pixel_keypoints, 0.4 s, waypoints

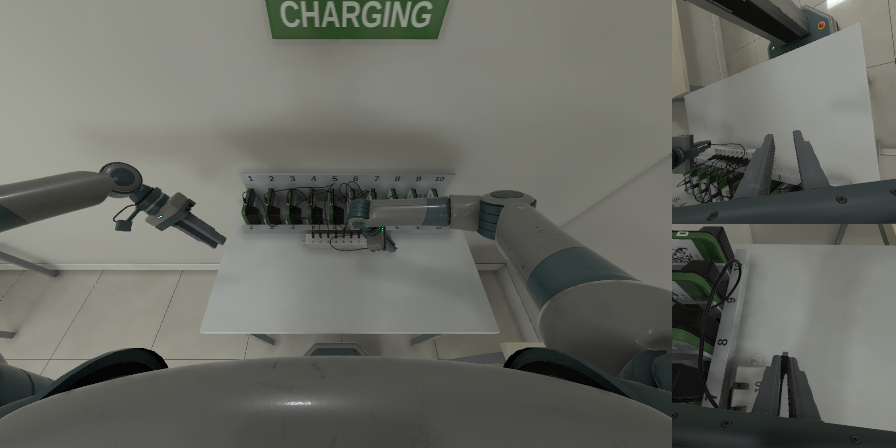R 206 85 840, 52 45 72, -9 87 -48, 11. L -352 52 670, 55 58 60, -83 31 46, 28. Base. Head 0 56. Camera 805, 0 -56 -83

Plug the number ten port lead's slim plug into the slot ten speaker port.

R544491443561509434558516448 L342488500376528500386521500 B501500500 E501497
